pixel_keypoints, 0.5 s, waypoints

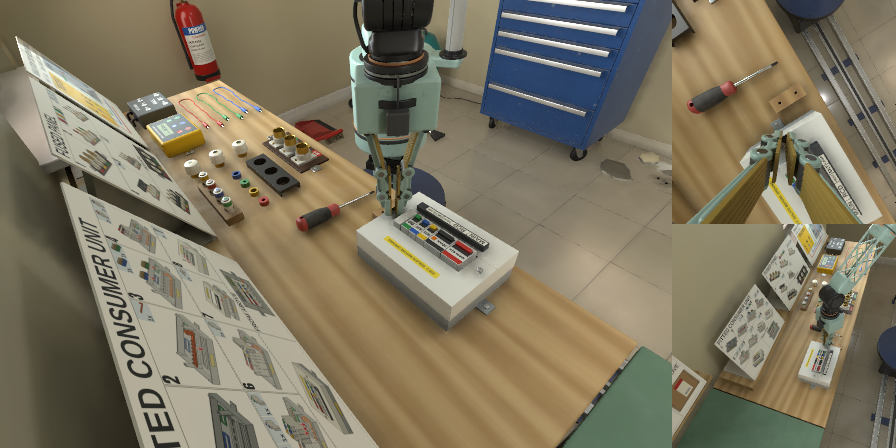R 108 -42 686, 9 74 67, 99 -4 -10, 7. Base. Camera 534, -10 -73 -67

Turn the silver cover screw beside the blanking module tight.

R560382497555461505563469490 B500500500
